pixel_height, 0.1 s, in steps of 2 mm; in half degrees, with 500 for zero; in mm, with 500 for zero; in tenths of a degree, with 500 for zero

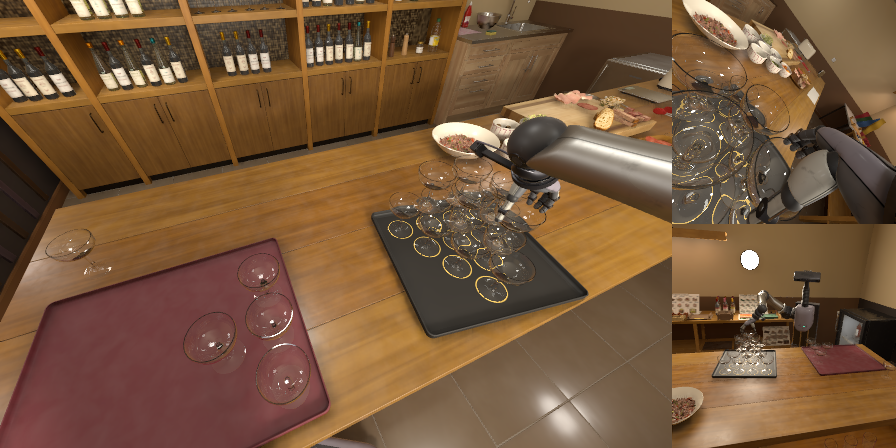R 365 359 384, 1 100 1, 91 -1 41, 81, tips 9 -10 103, 18 88 104, 3 89 103, -11 87 102. Base. Camera 1499, 0 72 69, 100 0 0

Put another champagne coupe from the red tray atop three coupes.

R517207572500500500500t501495498i500506498m500506499r500507499 B500500500
